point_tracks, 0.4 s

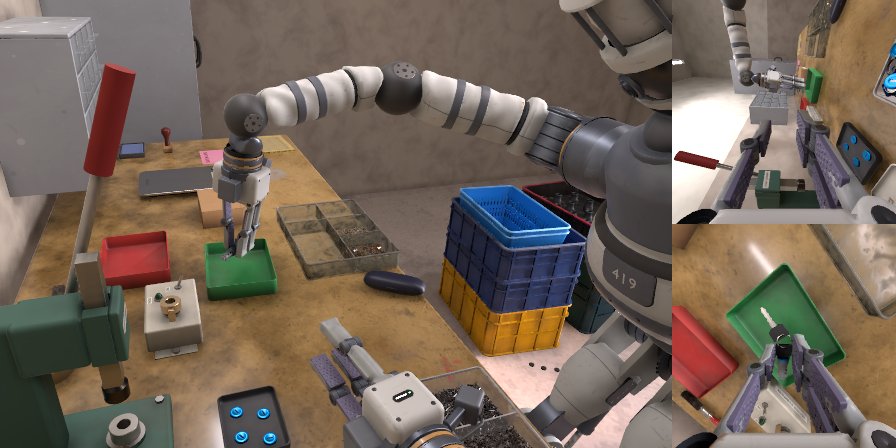R -176 30 888, -16 86 49, 92 31 -25, 21. L -1 132 525, -47 -39 79, 2 89 46, 32. Camera 501, 3 -90 -44
0: (240.4, 179.2, 0.830)
1: (226.3, 236.3, 0.893)
2: (246.1, 243.6, 0.883)
10: (400.0, 430.4, 0.430)
11: (335.0, 367.1, 0.537)
12: (333.9, 328.8, 0.513)

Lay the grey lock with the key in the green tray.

0: (240.5, 192.9, 0.840)
1: (227.1, 248.9, 0.902)
2: (244.5, 255.5, 0.893)
10: (400.1, 430.5, 0.430)
11: (335.1, 367.2, 0.537)
12: (333.9, 328.8, 0.513)
